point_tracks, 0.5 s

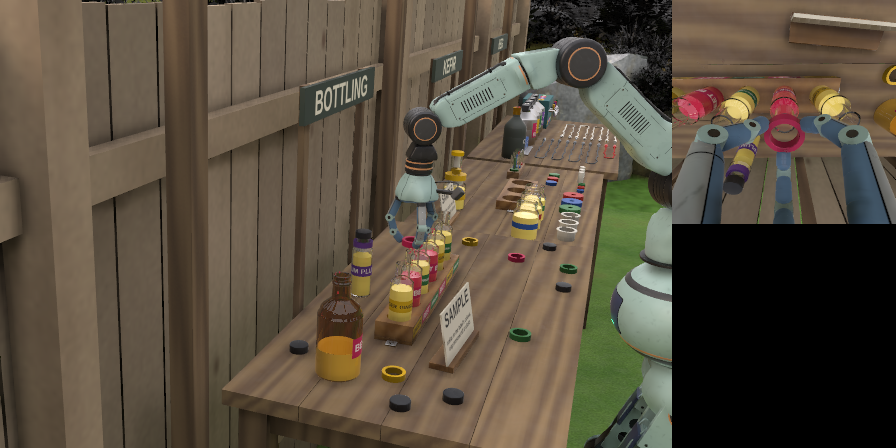R 171 32 1766, -5 95 29, -76 16 -63, 41, tips 0 -28 146, 25 15 146, -25 14 146. Base. Camera 743, 4 -95 -30
0: (416.4, 184.9, 1.731)
1: (421.8, 235.2, 1.785)
2: (402.4, 239.8, 1.747)
3: (0.000, -0.028, 0.146)
4: (0.025, 0.015, 0.146)
5: (-0.025, 0.014, 0.146)
base: (0.000, 0.000, 0.000)

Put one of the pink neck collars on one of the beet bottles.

0: (416.2, 189.6, 1.734)
1: (419.7, 240.2, 1.783)
2: (405.1, 243.9, 1.754)
3: (0.000, -0.018, 0.142)
4: (0.012, 0.008, 0.141)
5: (-0.013, 0.007, 0.141)
